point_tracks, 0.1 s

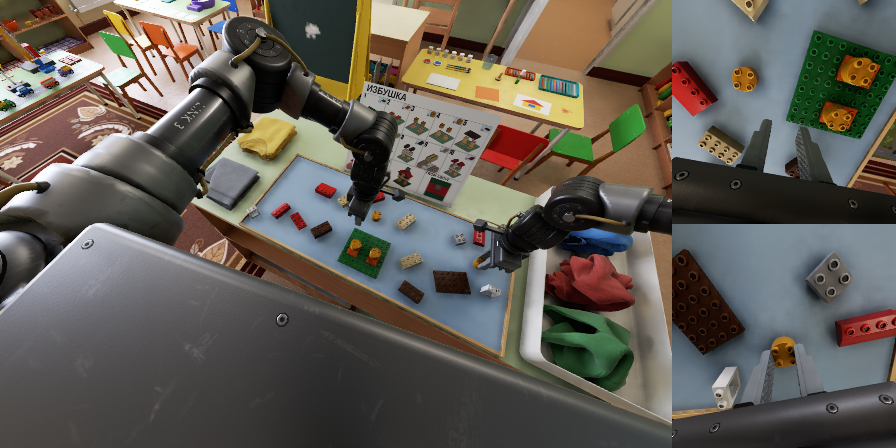R 432 109 654, 0 49 87, 36 -81 46, 25. L 75 -21 683, 0 49 87, -41 79 -45, 30. Base. Camera 667, 0 -49 -87
0: (510.8, 243.2, 0.549)
1: (482.4, 267.1, 0.644)
2: (483.2, 253.5, 0.664)
10: (364.1, 191.8, 0.578)
11: (356.6, 222.5, 0.671)
12: (362.5, 209.9, 0.694)
base: (0.000, 0.000, 0.000)

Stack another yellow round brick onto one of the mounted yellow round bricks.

0: (512.4, 240.6, 0.540)
1: (483.5, 261.5, 0.639)
2: (483.9, 255.3, 0.649)
10: (366.6, 174.0, 0.605)
11: (359.3, 205.9, 0.698)
12: (364.4, 194.1, 0.721)
